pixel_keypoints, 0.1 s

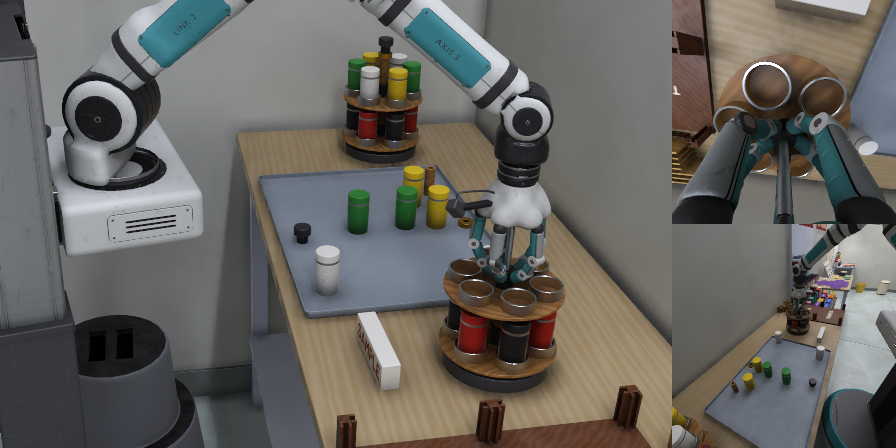R 256 68 1422, -3 89 46, 54 -38 75, 22, tips 0 -18 145, 17 -6 145, 11 16 145, -11 15 145, -18 -6 145. Base. Camera 873, 3 -89 -46

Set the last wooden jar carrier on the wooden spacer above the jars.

R676459500662573502672558499t500499500i501500500m501500500r500501501l499500500 B500500500
